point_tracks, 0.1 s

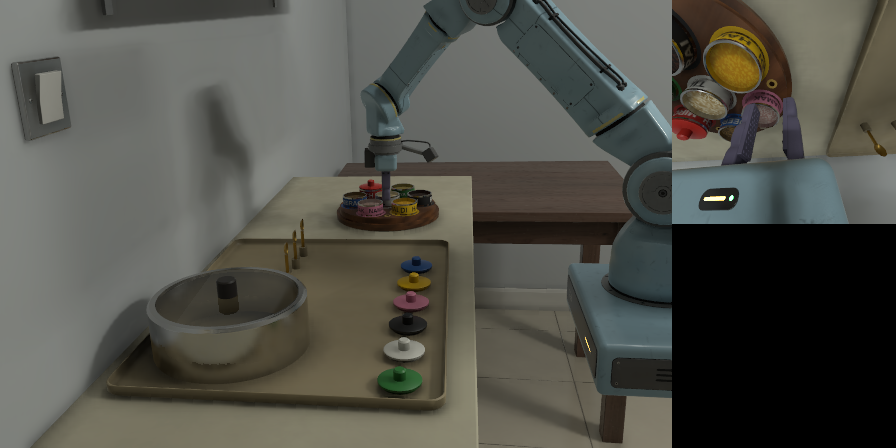R 104 -63 1424, 3 95 30, -7 31 -95, 29. Base. Camera 457, -5 -95 -30
0: (384.5, 135.3, 1.387)
1: (385.2, 189.7, 1.447)
2: (385.2, 195.9, 1.401)
base: (0.000, 0.000, 0.000)

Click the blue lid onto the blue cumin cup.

0: (389.7, 143.2, 1.339)
1: (390.6, 199.3, 1.398)
2: (390.8, 205.9, 1.351)
